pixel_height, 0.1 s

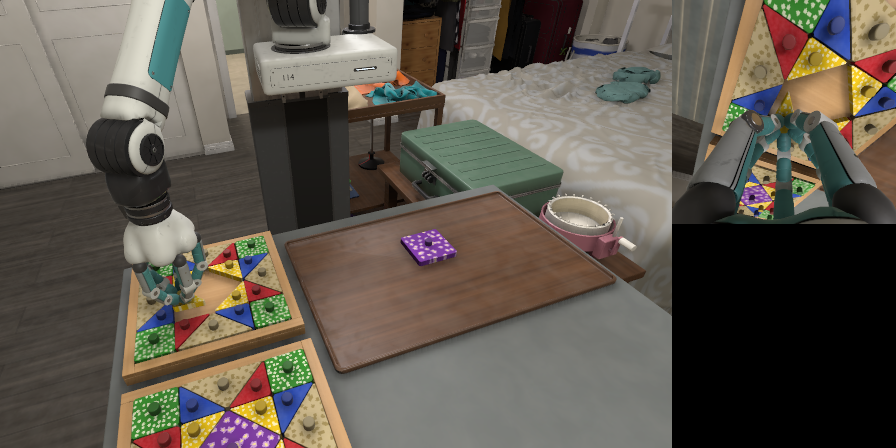R -270 461 479, 0 100 0, 99 0 -12, 9, tips 0 -12 147, 12 -4 147, 7 10 147, -8 11 147, -12 -4 147. Base. Camera 537, -2 58 82, 100 4 0

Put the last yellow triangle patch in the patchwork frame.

R179292071500500500491t500505497i493502496m496493496r504493495l508503495
